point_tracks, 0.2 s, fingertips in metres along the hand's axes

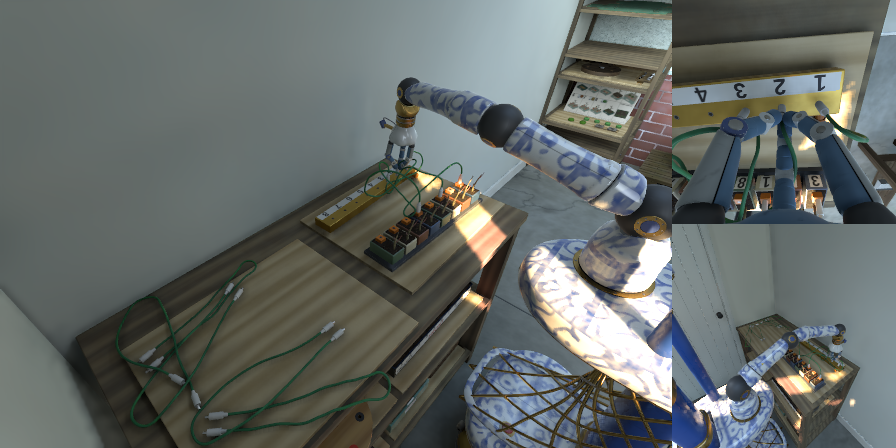R 214 -201 1220, -1 75 67, 98 -13 15, 0, tips 0 -12 147, 5 4 148, -4 3 149. Base. Camera 1537, -3 -78 -63
0: (402.8, 131.1, 1.140)
1: (395.4, 163.9, 1.219)
2: (401.0, 163.3, 1.222)
3 thumb: (0.000, -0.012, 0.147)
4 index: (0.005, 0.004, 0.148)
5 middle: (-0.004, 0.003, 0.149)
base: (0.000, 0.000, 0.000)

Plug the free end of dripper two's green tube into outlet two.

0: (401.4, 136.1, 1.153)
1: (393.4, 168.5, 1.230)
2: (400.7, 167.7, 1.234)
3 thumb: (0.000, 0.002, 0.141)
4 index: (-0.014, -0.008, 0.136)
5 middle: (0.014, -0.008, 0.136)
